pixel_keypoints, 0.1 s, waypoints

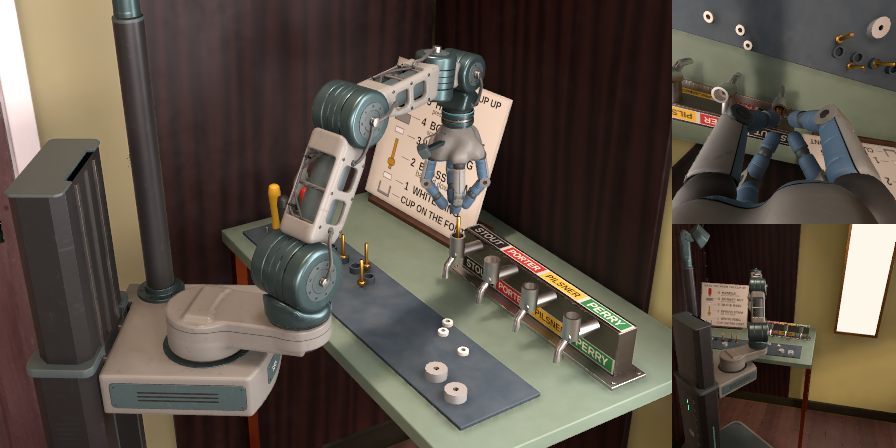R 227 -45 1828, 2 88 47, -1 -47 88, 22, tips 0 -21 157, 21 0 157, 0 21 157, -21 0 158. Base. Camera 1011, -2 -89 -46

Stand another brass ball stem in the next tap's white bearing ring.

R575360518575451519573438516t500500500i500500500m500500500r499500500 B500500500
